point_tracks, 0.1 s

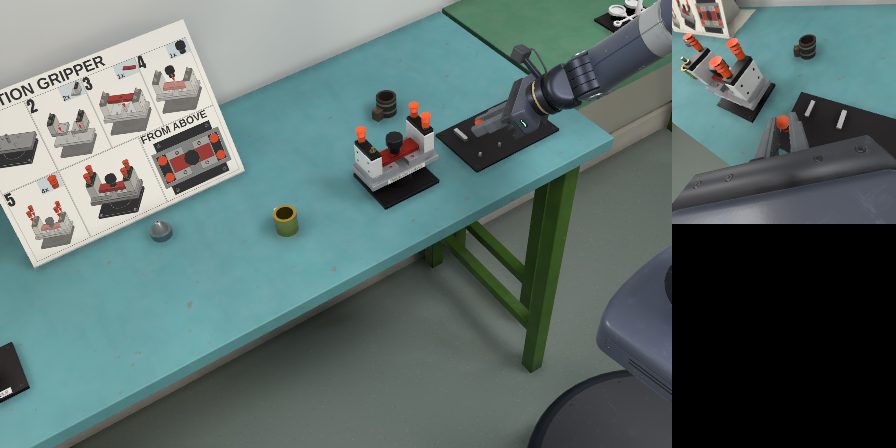R 264 -179 1430, -66 28 70, 35 -71 61, 16. Base. Camera 1030, -9 -68 -73
0: (536.0, 98.7, 1.347)
1: (478.1, 130.6, 1.419)
2: (482.7, 118.1, 1.441)
base: (0.000, 0.000, 0.000)

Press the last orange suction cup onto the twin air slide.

0: (530.7, 80.1, 1.312)
1: (473.0, 112.0, 1.388)
2: (475.5, 104.9, 1.401)
